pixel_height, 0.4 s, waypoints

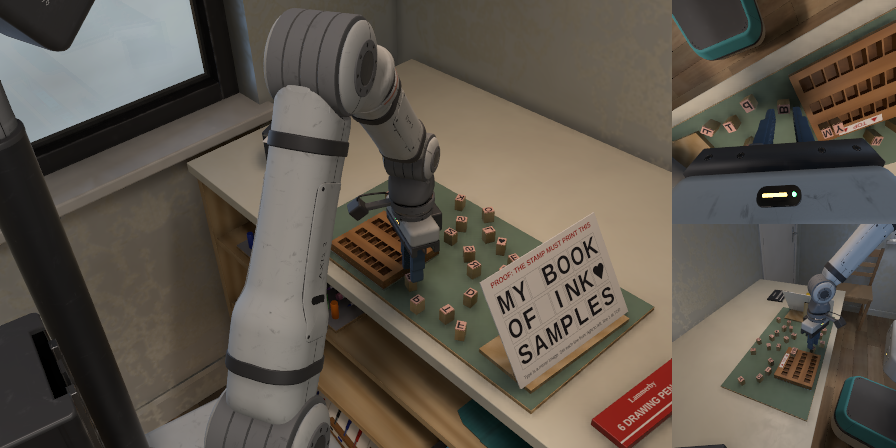R 64 824 911, 0 100 0, -30 0 95, 25. Camera 876, -5 62 78, 100 8 0

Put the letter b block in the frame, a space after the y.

R412275034500500500500
